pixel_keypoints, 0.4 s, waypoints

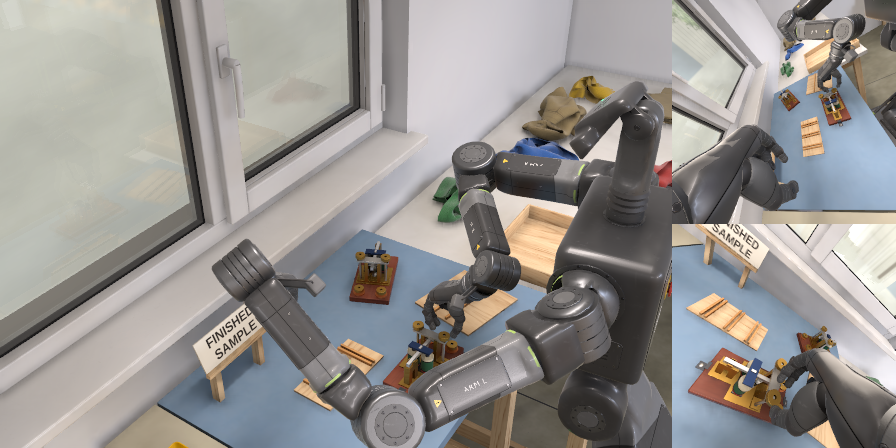R 232 222 1576, 4 83 55, -73 -35 59, 33, tips 15 23 124, 23 71 125, 6 72 126, -10 40 66, -21 39 60. L -85 175 1251, 4 83 55, -25 54 -80, 17, tips 15 -24 124, 15 -69 126, 7 -43 74, -10 -40 66, -21 -40 59. Base. Camera 1167, -4 -84 -54

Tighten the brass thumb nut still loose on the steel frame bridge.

R596570506606643507581630504t500501500i500500500m500500500r500500500l499500499 L445567500446663498453639501t500500500i500500500m500500499r500500500l500500500 B500500500
